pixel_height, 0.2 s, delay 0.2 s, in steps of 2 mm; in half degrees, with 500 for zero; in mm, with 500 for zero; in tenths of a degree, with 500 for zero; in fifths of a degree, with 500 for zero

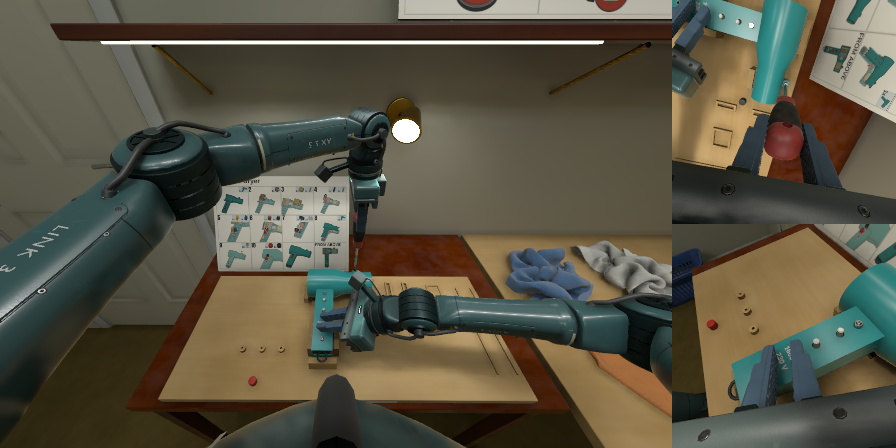R -24 474 258, -79 57 22, 26 0 97, 14. L 55 318 417, 0 100 0, -4 0 100, 31. Base. Head 0 38. Camera 1289, 0 61 79, 100 0 0

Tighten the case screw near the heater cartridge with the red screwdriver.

R324321407500500500500 L357221485499609500469
